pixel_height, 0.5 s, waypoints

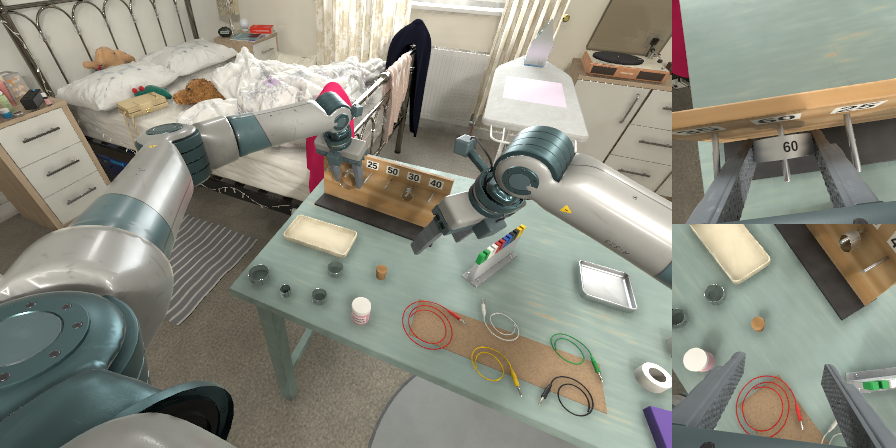R 205 441 437, -15 91 38, 93 0 36, 84. L 44 533 776, 19 92 34, 87 0 -49, 59. Camera 640, 1 67 74, 100 -1 0

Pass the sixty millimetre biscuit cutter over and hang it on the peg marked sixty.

R437240199 L348179107500500501512
